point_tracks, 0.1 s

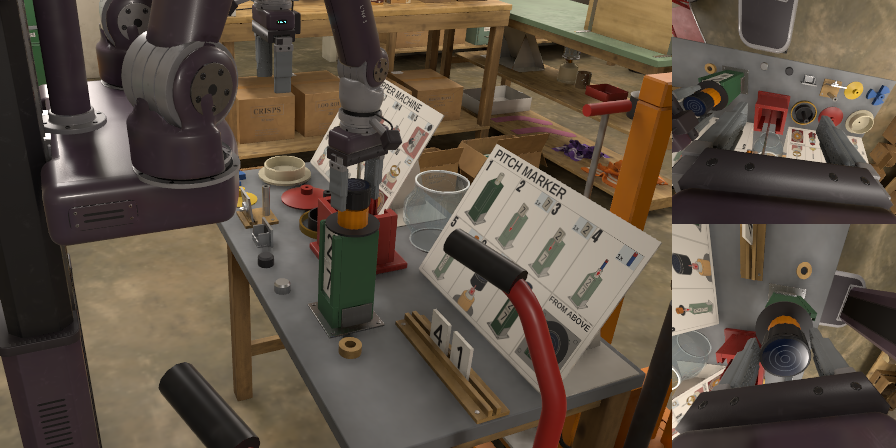R 33 -47 1149, -4 89 46, -74 29 -61, 67. L -113 -263 1214, -4 88 47, -38 -45 81, 94. Base. Camera 743, 4 -88 -47
0: (358.3, 128.1, 1.093)
1: (372.2, 188.7, 1.175)
2: (335.4, 202.0, 1.122)
10: (272.0, 7.8, 1.158)
11: (262.8, 68.4, 1.260)
12: (282.4, 85.6, 1.168)
base: (0.000, 0.000, 0.000)

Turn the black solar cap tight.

0: (358.3, 128.3, 1.093)
1: (362.3, 185.7, 1.185)
2: (345.0, 205.4, 1.113)
10: (272.0, 7.8, 1.158)
11: (262.8, 68.4, 1.260)
12: (282.4, 85.7, 1.168)
